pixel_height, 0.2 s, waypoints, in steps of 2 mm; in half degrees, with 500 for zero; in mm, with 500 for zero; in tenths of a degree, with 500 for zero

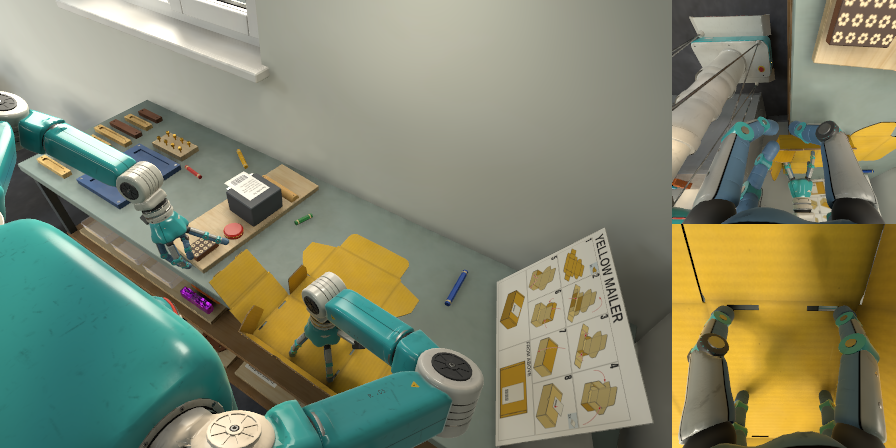R 1 887 460, 0 100 0, -98 0 -20, 126, tips 0 -73 123, 73 0 123, 0 73 123, -73 0 123. L -322 769 616, 31 93 -21, -13 26 96, 20, tips 0 17 123, 17 0 123, 0 -17 123, -100 0 105. Base. Camera 1699, 2 72 70, 100 -3 0

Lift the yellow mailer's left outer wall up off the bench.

R323347404500501499491t500502501i494500502m500497502r503500501 L188259465499500500514t500510500i512500500m500487500r528500517 B500500500
